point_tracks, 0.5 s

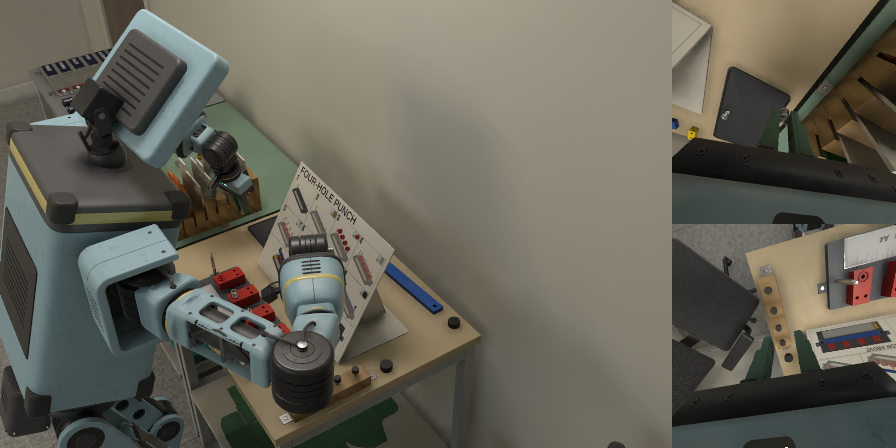R -42 220 1541, 4 80 60, -52 -50 69, 30. L -252 -45 2061, 19 68 71, -73 -39 56, 13. Base. Camera 1280, -4 -80 -60
0: (310.7, 287.5, 1.469)
1: (320.6, 339.4, 1.524)
2: (308.3, 324.7, 1.558)
10: (228.8, 173.9, 1.975)
11: (237.5, 203.9, 2.070)
12: (245.5, 208.5, 2.051)
base: (0.000, 0.000, 0.000)

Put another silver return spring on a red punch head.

0: (310.9, 287.4, 1.468)
1: (320.8, 339.3, 1.523)
2: (308.4, 324.6, 1.558)
10: (207.9, 195.4, 1.877)
11: (220.8, 227.3, 1.966)
12: (224.9, 230.9, 1.953)
